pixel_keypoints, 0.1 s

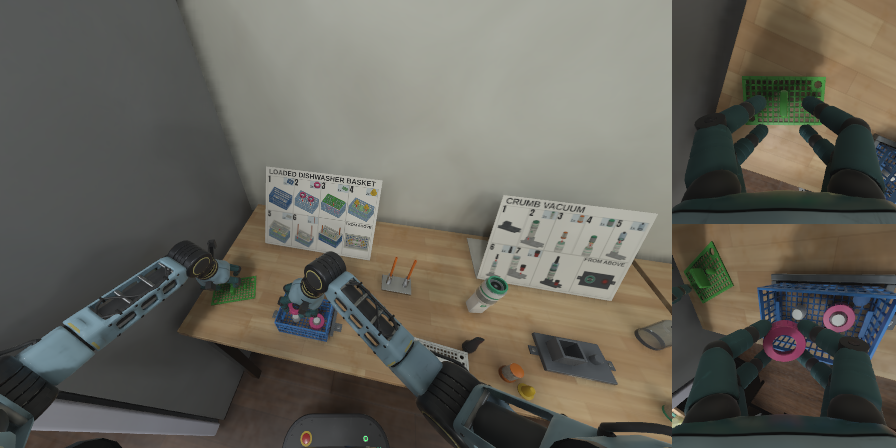R -109 225 644, -40 57 72, 90 40 18, 26, tips 19 -20 130, 19 22 131, -19 21 130, -19 -21 130. L -345 178 731, -5 44 90, 98 -13 12, 37, tips 18 27 131, 19 -26 131, -19 -26 131, -19 26 131. Base. Head 0 47. Camera 926, 0 -68 -73

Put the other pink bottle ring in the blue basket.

R473598505455617507465623503t500511496i500481493m500481493r500518494 L374568500397580499383585501t500500500i500500500m500500500r500500500 B500500500 E501500
